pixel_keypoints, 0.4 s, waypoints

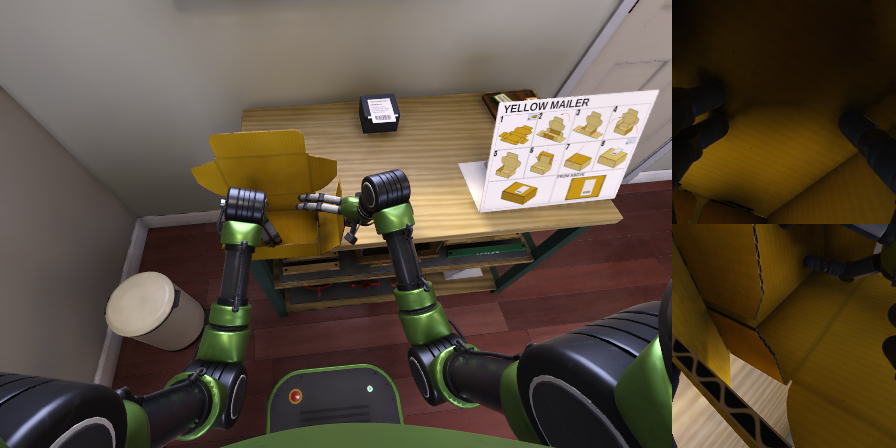R -37 -25 791, -78 6 62, -59 -38 -71, 125, tips 0 -72 146, 12 71 147, -12 71 147. L -191 15 854, 14 45 88, -55 -70 45, 70, tips 0 44 145, 12 -44 146, -12 -43 147. Base. Head -5 59. Camera 760, 0 -51 -86

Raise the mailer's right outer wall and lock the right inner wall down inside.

R526481508492498489469452457t500500500i500500500m500499500 L415479512423493512439529506t500500501i500501502m500500500 B500500500
